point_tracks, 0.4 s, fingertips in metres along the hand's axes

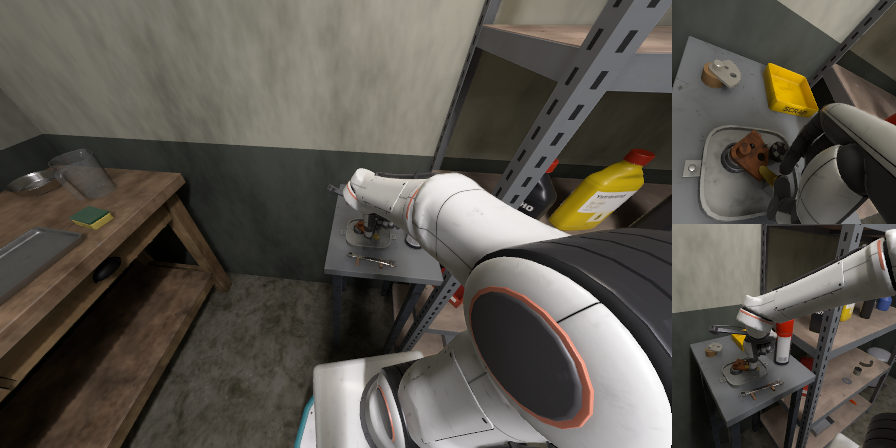R 135 28 769, 0 72 70, 64 -54 55, 0, tips 25 51 155, 26 78 157, 9 62 91, -14 59 81, -31 59 74. Base. Camera 616, 0 -71 -70
0: (379.1, 204.2, 0.686)
1: (372.6, 232.9, 0.764)
2: (375.7, 229.7, 0.775)
3 thumb: (0.025, 0.051, 0.155)
4 index: (0.026, 0.078, 0.157)
5 middle: (0.009, 0.062, 0.091)
6 ring: (-0.014, 0.059, 0.081)
7 little: (-0.031, 0.059, 0.074)
base: (0.000, 0.000, 0.000)

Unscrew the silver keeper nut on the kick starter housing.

0: (379.8, 204.2, 0.682)
1: (373.4, 232.8, 0.761)
2: (375.7, 229.2, 0.773)
3 thumb: (0.025, 0.049, 0.155)
4 index: (0.026, 0.080, 0.157)
5 middle: (0.009, 0.062, 0.092)
6 ring: (-0.014, 0.059, 0.082)
7 little: (-0.031, 0.059, 0.075)
